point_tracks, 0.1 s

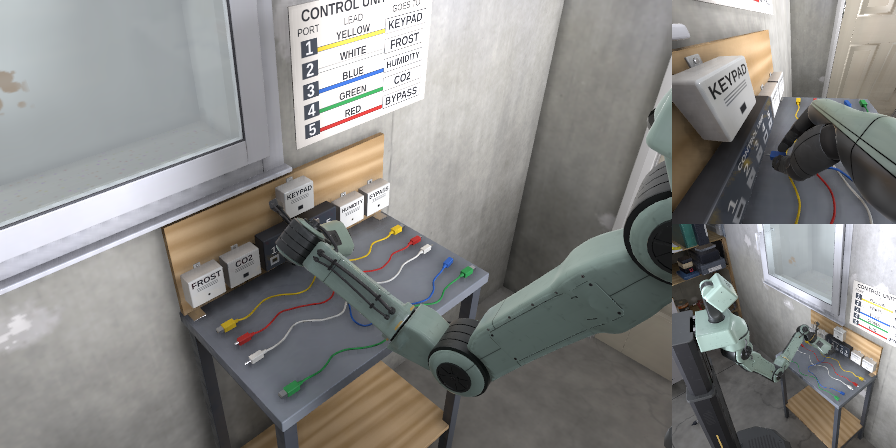R -48 60 1244, -34 36 87, 83 -31 46, 0, tips 20 42 149, 21 70 150, 8 54 75, -14 52 67. Base. Camera 834, -1 -82 -58
0: (331.7, 231.1, 1.140)
1: (309.8, 251.0, 1.239)
2: (317.5, 248.0, 1.249)
3: (0.020, 0.042, 0.149)
4: (0.021, 0.070, 0.150)
5: (0.008, 0.054, 0.075)
6: (-0.014, 0.052, 0.067)
base: (0.000, 0.000, 0.000)

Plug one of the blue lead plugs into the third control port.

0: (330.4, 230.0, 1.144)
1: (308.1, 249.8, 1.243)
2: (315.7, 246.9, 1.253)
3: (0.021, 0.050, 0.146)
4: (0.022, 0.063, 0.148)
6: (-0.014, 0.051, 0.068)
